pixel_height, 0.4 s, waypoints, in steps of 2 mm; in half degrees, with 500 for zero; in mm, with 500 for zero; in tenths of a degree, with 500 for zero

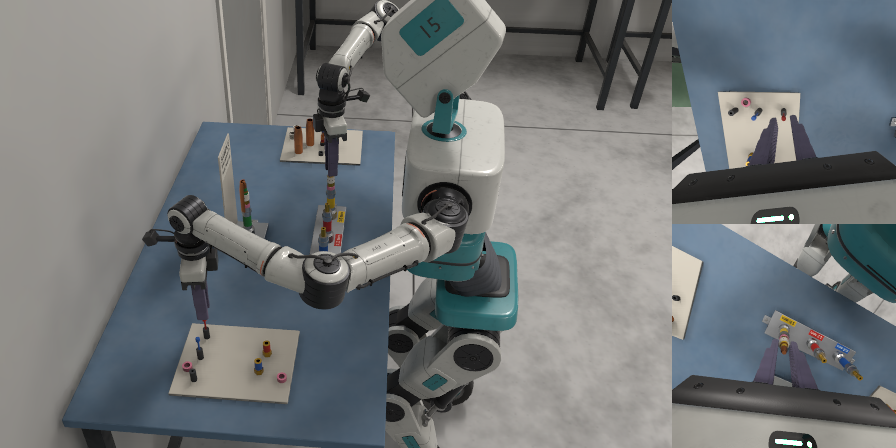R -1 995 1489, 0 100 0, 24 0 -97, 21. L -277 1070 1050, 0 100 0, -8 0 100, 24. Base. Camera 2008, 1 62 78, 100 -1 0

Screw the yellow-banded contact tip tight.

R330167506500405500500 L202308469 B500500500
